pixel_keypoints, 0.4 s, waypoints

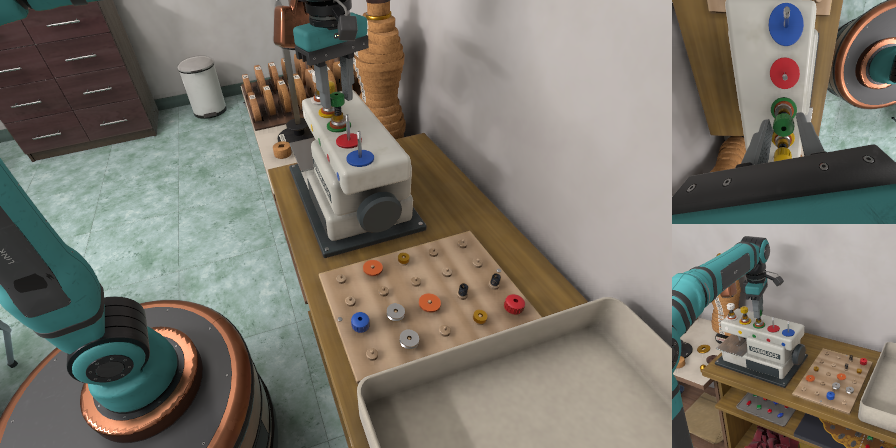R 1 -225 692, 8 74 67, -85 40 -34, 34. Camera 530, -8 -73 -67

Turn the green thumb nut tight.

R493198501499298516500318485
